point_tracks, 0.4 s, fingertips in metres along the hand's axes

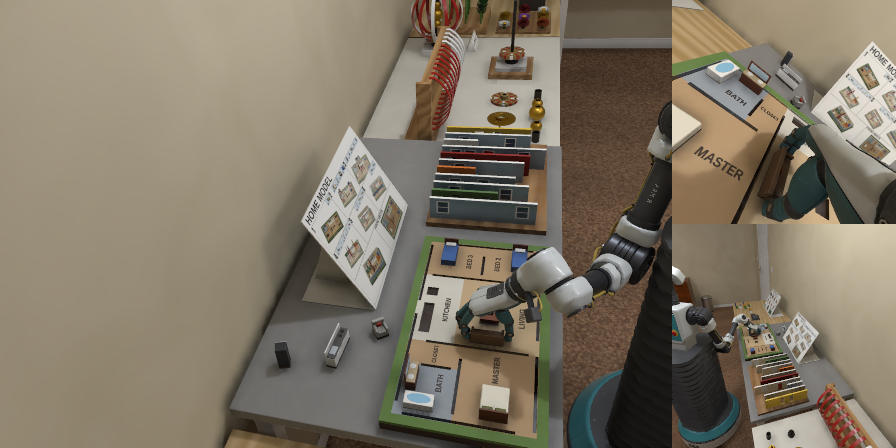R 325 238 1292, 10 77 62, -95 -10 28, 72, tips 15 -1 124, 24 86 125, 7 86 125, -10 43 56, -22 42 51. Base. Camera 1078, -12 -77 -62
0: (487.4, 293.7, 1.217)
1: (506.2, 335.5, 1.279)
2: (463.0, 329.2, 1.305)
3 thumb: (0.015, -0.001, 0.124)
4 index: (0.024, 0.086, 0.125)
5 middle: (0.007, 0.086, 0.125)
6 ring: (-0.010, 0.043, 0.056)
7 little: (-0.022, 0.042, 0.051)
base: (0.000, 0.000, 0.000)

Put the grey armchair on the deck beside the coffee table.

0: (481.0, 282.0, 1.201)
1: (503.0, 324.5, 1.263)
2: (454.3, 319.0, 1.289)
3 thumb: (0.015, -0.002, 0.124)
4 index: (0.024, 0.095, 0.125)
5 middle: (0.007, 0.096, 0.125)
6 ring: (-0.010, 0.041, 0.063)
7 little: (-0.021, 0.040, 0.057)
